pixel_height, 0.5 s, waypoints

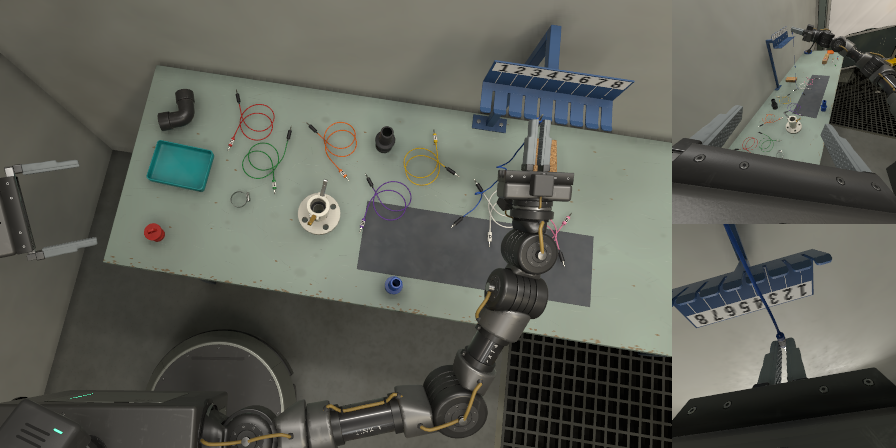R 339 779 347, 4 -34 94, -100 1 5, 8. L -392 748 206, 88 36 30, 16 37 -92, 110. Base. Camera 1251, 0 97 23, 100 0 0

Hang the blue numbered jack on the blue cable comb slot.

R532128438500503501492 L079203504 B500500500
